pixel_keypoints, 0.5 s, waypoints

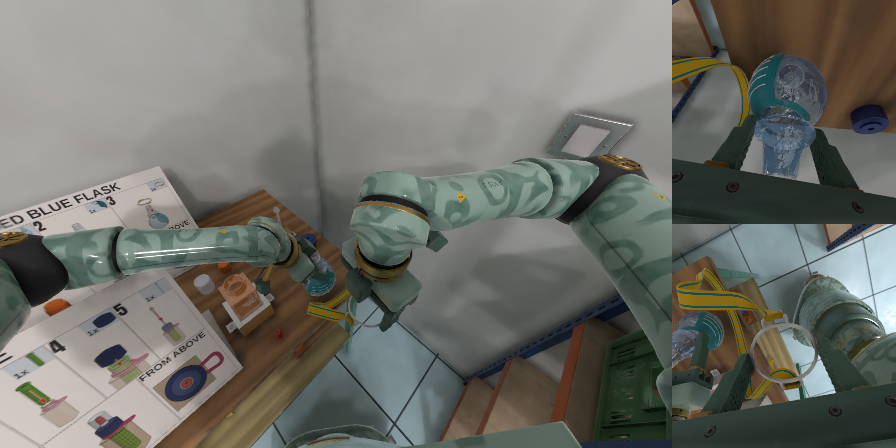R 57 135 381, 0 71 71, 57 58 -58, 71. L -51 112 586, 42 38 82, -56 -61 56, 59. Base. Camera 1392, 0 -71 -71

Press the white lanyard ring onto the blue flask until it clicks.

R543555500517591492549648507 L453544500469541515491586484
